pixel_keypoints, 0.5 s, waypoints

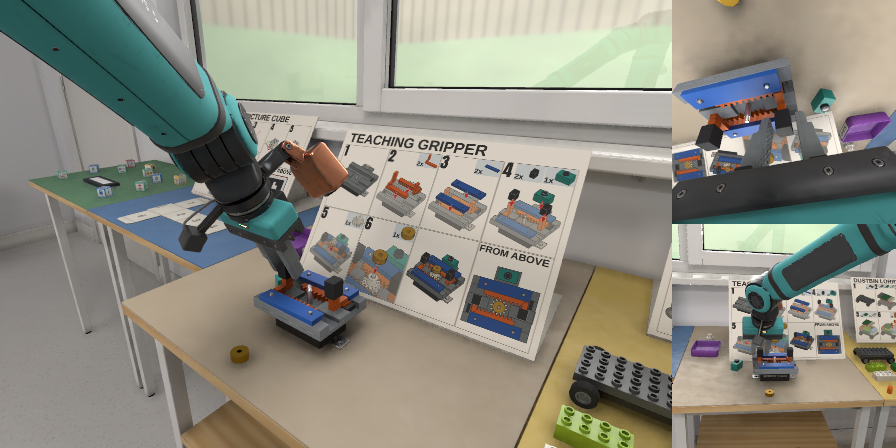R -75 62 581, 29 71 64, -78 -22 59, 29. Camera 351, -1 -94 -35

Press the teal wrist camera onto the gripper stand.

R414434484460535488436523487
